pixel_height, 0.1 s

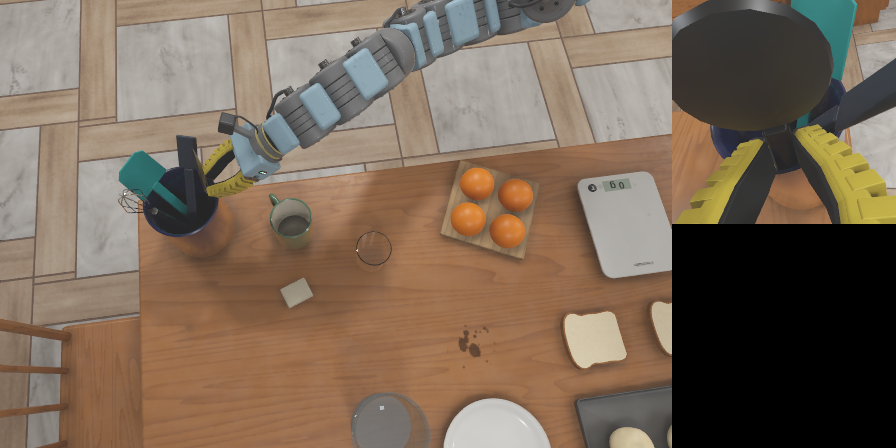R -215 816 331, -78 55 -29, -35 0 94, 15. Base. Camera 1003, 1 95 30, 100 -1 0

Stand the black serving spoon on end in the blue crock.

R210182186500500500516
